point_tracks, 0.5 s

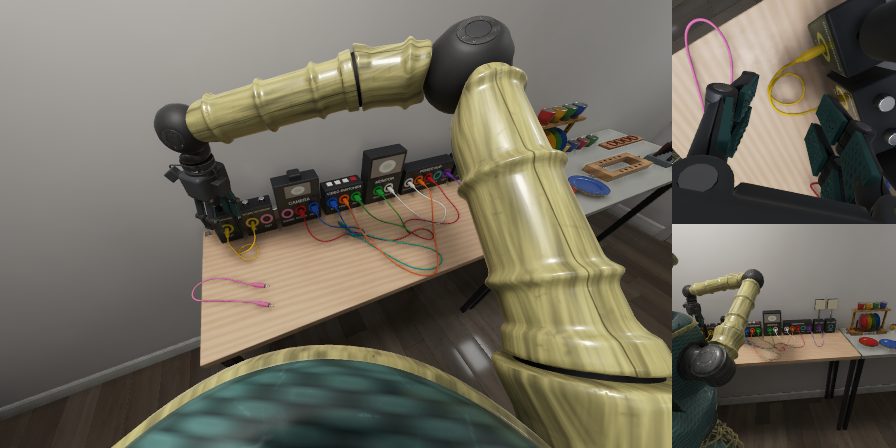R -296 -19 586, -6 68 73, 36 -67 65, 56. Base. Head 5 46. Camera 1416, 0 -70 -72
0: (204.8, 177.8, 0.498)
1: (211.2, 225.6, 0.561)
2: (231.4, 206.8, 0.610)
base: (0.000, 0.000, 0.000)
head: (0.079, 0.798)

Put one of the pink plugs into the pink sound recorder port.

0: (212.5, 180.2, 0.491)
1: (229.0, 229.8, 0.551)
2: (227.1, 210.4, 0.600)
